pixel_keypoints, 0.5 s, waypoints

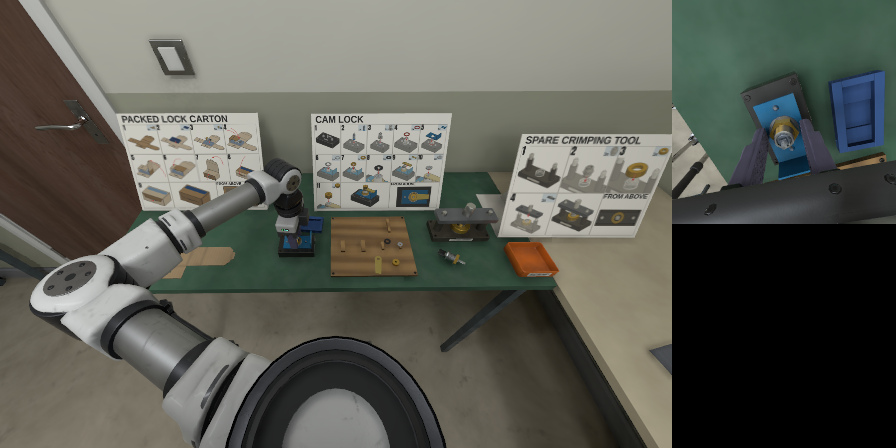R -115 41 728, 1 65 76, 10 -76 65, 36. Base. Head 0 50. Camera 634, 0 -64 -77

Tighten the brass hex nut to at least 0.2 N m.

R453477499460524516458516483 B500500500
